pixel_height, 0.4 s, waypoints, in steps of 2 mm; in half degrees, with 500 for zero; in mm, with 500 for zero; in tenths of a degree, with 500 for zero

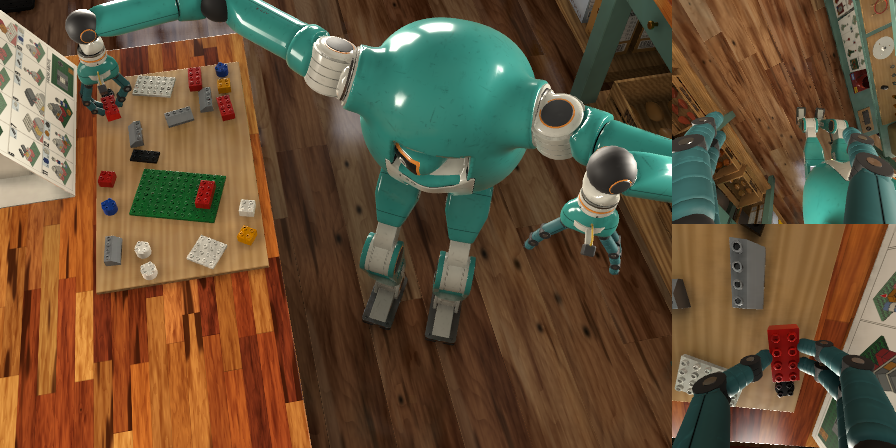R -558 1303 1230, -2 100 -1, -92 -3 -39, 25, tips 0 -21 144, 12 22 146, -12 22 146. L 401 1125 696, 0 100 -1, -96 0 29, 126, tips 0 75 145, 12 -74 147, -12 -74 147. Base. Camera 2158, -1 83 56, 100 1 0

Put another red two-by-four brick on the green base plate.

R115106443500509500485t500525487i500478492m500479492 L572252516 B500500500
